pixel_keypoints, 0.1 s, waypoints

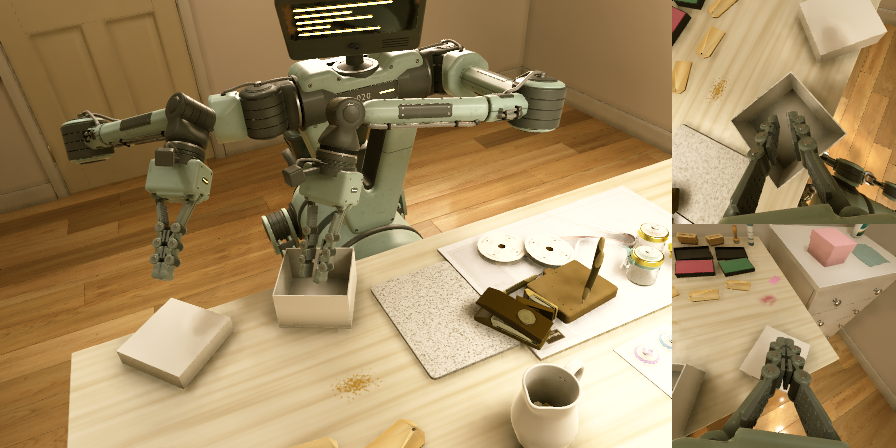R -251 65 763, -10 97 -23, -97 -4 22, 0. L -34 70 826, -19 96 18, -83 -26 50, 16. Camera 609, -9 -81 -58

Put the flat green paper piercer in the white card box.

R342448500337565499321564500 L496421474472530474491539474
